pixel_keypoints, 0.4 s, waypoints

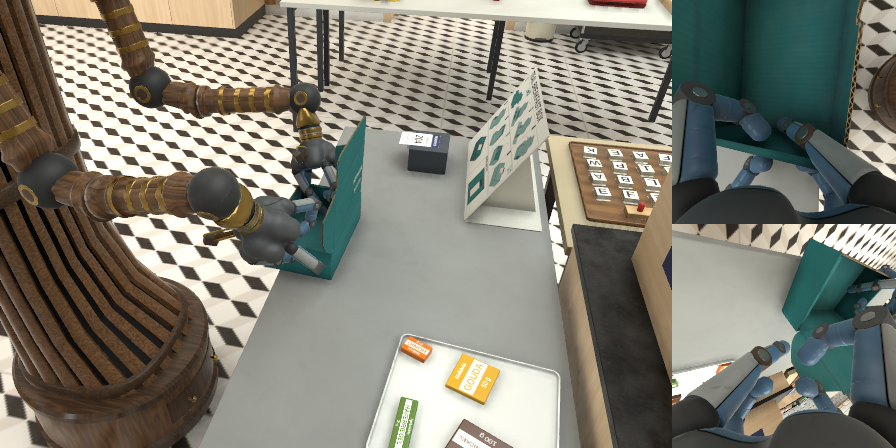R -73 56 1082, 41 36 84, 59 -80 6, 16, tips 0 -1 179, 34 0 132, 0 35 132, -34 0 132. L -31 -39 1411, 17 98 13, -88 21 -42, 14, tips 0 -1 178, 34 0 132, 0 -34 132, -34 0 132. Base. Camera 841, 0 -80 -60

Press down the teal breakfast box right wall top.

R446531473468564483478536484i500499500m500499500r500500500 L479413504478484501495478506t500515507i500500500m500500501r500499500 B500500500
